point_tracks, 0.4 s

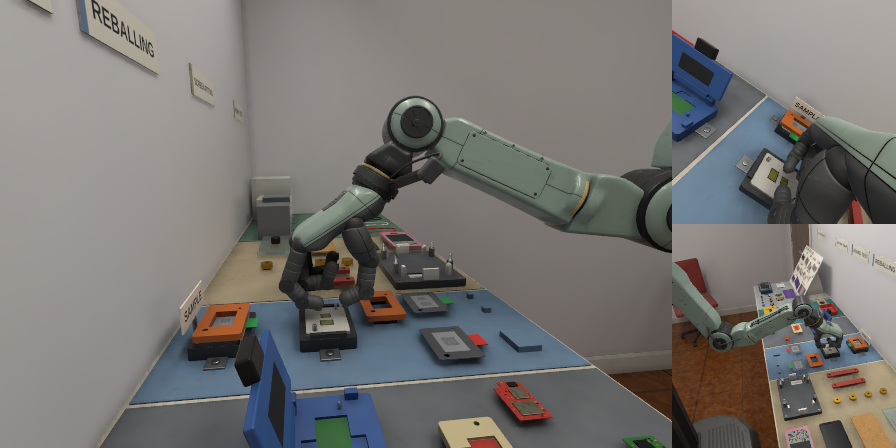R -5 112 466, 6 99 13, -99 8 -10, 8, tips 22 37 129, 24 76 130, 8 52 89, -13 49 79. Base. Camera 234, -2 -98 -20
0: (324.9, 217.7, 0.451)
1: (341.5, 306.6, 0.468)
2: (320.3, 308.7, 0.465)
3: (0.022, 0.037, 0.129)
4: (0.024, 0.076, 0.130)
5: (0.008, 0.052, 0.089)
6: (-0.013, 0.049, 0.079)
base: (0.000, 0.000, 0.000)

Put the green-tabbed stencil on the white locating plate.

0: (322.9, 213.5, 0.452)
1: (336.4, 303.2, 0.467)
2: (315.3, 304.6, 0.464)
3: (0.022, 0.036, 0.129)
5: (0.008, 0.052, 0.090)
